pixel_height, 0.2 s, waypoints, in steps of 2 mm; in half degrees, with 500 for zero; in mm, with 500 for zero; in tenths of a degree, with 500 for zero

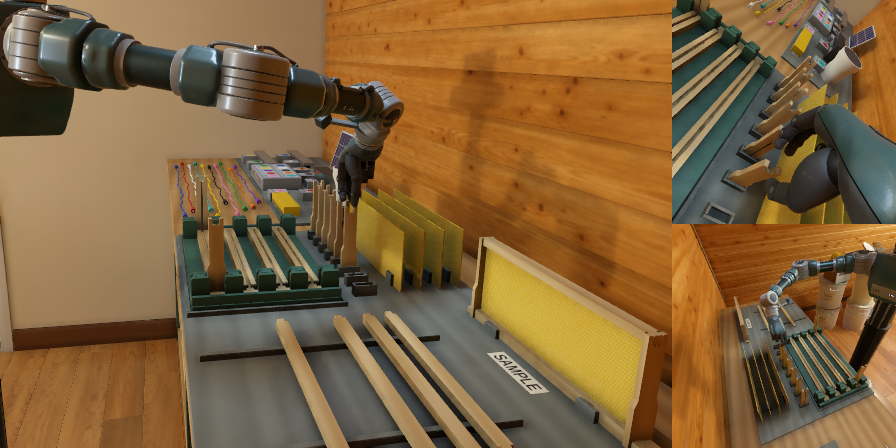R 40 282 1292, 0 100 1, -26 -1 96, 34, tips 15 22 124, 24 71 126, 6 71 125, -10 40 66, -21 39 59. Base. Camera 1323, 1 25 97, 100 -3 0

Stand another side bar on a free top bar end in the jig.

R350203514500500500489t500505500i500493500m500495500r500500500l500501499 B500500500
